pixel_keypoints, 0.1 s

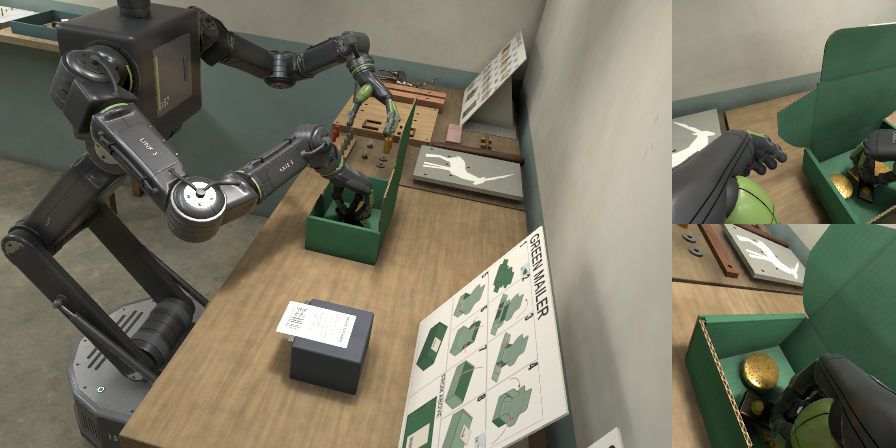R 30 -28 1254, -8 82 56, 94 -13 32, 0, tips 18 41 121, 20 50 122, 4 60 123, -12 59 120, -28 59 109. L 81 -242 1351, -30 96 -3, -93 -28 25, 80, tips 15 1 124, 21 -94 125, 4 -94 125, -12 -94 122, -27 -96 107. Base. Camera 1507, 10 -84 -54

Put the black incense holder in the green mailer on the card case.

R517412501507482500515482500t500509496i500497499m500500500r500502500l499500501 L546285501513346498551360499t500500500i500500500m500500500r500500500l500500500 B500500500
